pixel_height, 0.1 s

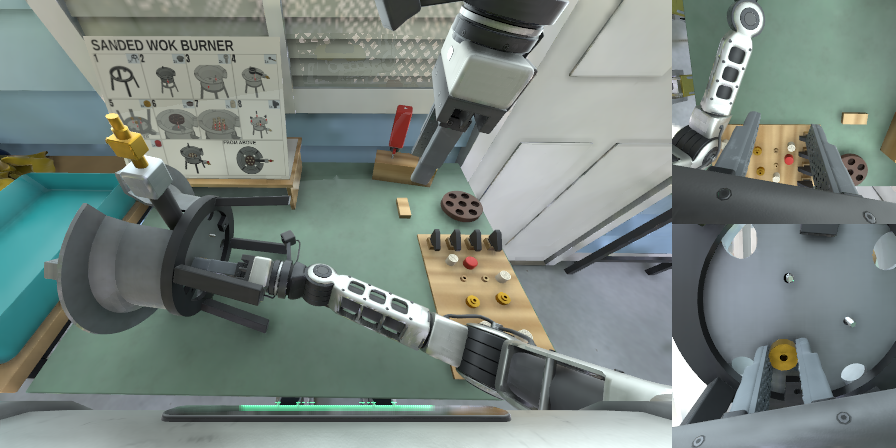R -234 360 187, -98 -19 9, -15 94 31, 23. L 108 171 236, -14 99 3, 22 0 98, 44. Base. Head 0 52. Camera 497, 0 79 62, 100 0 0

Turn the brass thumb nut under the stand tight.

R204265136452491504510 L422159325 B500500500 E501499
